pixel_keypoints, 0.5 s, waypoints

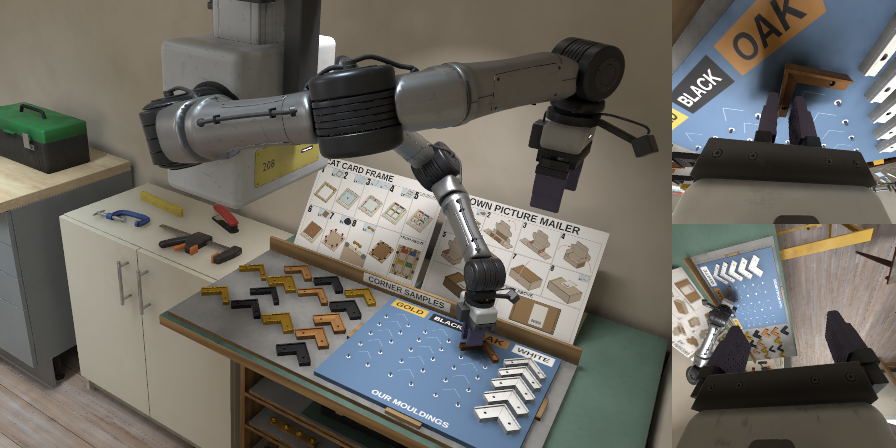R 316 -49 881, -7 90 43, -53 33 -78, 94. L 323 269 1455, -6 90 43, 23 44 -87, 17. Base. Camera 902, 7 -90 -43

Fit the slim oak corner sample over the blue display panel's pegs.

R736326500 L615571511612644507605627514
